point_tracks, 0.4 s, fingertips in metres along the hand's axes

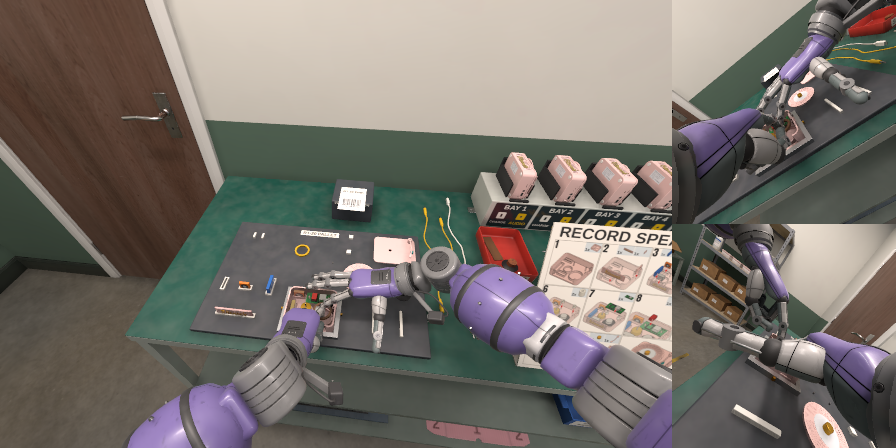R 33 186 651, -35 63 69, -93 -32 -17, 96, tips 120 15 55, 30 110 121, 5 153 102, -18 145 97. L -51 236 577, 2 62 78, -12 78 -62, 0, tips 33 -78 95, 29 -109 121, 5 -40 64, -10 -37 59. Base. Head 5 45. Camera 624, 0 -71 -70
0: (373.8, 279.6, 0.568)
1: (373.7, 313.6, 0.661)
2: (325.7, 299.3, 0.641)
3 thumb: (0.120, 0.015, 0.055)
4 index: (0.030, 0.110, 0.121)
5 middle: (0.005, 0.153, 0.102)
6 ring: (-0.018, 0.145, 0.097)
10: (302.8, 321.1, 0.483)
11: (308.2, 348.1, 0.571)
12: (309.9, 337.7, 0.583)
13 thumb: (0.033, -0.078, 0.095)
14 index: (0.029, -0.109, 0.121)
15 middle: (0.005, -0.040, 0.064)
16 ring: (-0.010, -0.037, 0.059)
base: (0.000, 0.000, 0.000)
head: (0.080, 0.781)

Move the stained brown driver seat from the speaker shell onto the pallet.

0: (388.9, 281.6, 0.554)
1: (386.6, 316.0, 0.647)
2: (338.0, 301.3, 0.628)
4 index: (0.029, 0.110, 0.121)
6 ring: (-0.018, 0.145, 0.098)
10: (318.3, 325.4, 0.470)
11: (321.4, 352.5, 0.557)
12: (322.9, 341.7, 0.570)
13 thumb: (0.032, -0.078, 0.095)
14 index: (0.029, -0.107, 0.122)
